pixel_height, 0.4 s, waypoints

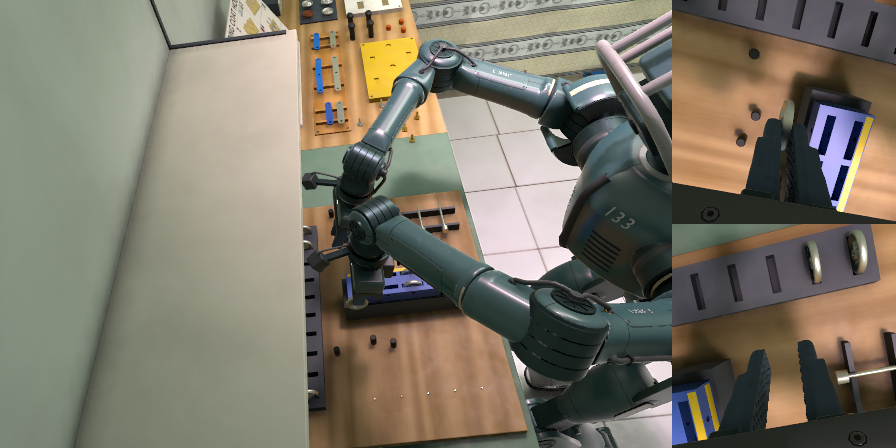R -92 859 675, -33 94 -2, -7 0 100, 22. L -49 822 510, -19 98 -1, -6 -1 100, 6. Base. Camera 969, -8 77 63, 99 11 0

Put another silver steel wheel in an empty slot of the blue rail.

R311232087499500511500 L383273143501500479494
